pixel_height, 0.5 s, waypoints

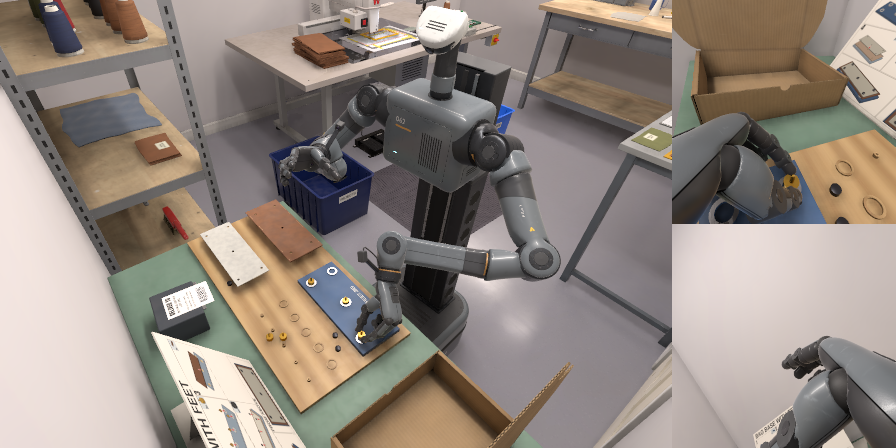R -58 525 777, 32 -4 -95, -89 -37 -28, 96, tips 17 -13 122, 29 106 123, 6 107 125, -18 107 121. L 61 839 551, -59 77 -26, -52 -11 85, 5, tips 18 -30 124, 25 -59 125, 6 -45 66, -13 -42 59. Base. Camera 884, -1 66 75, 100 1 0

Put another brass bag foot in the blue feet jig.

R313172358 L364334038500500500495t502494499i499506498m500500500r500500500 B500500500
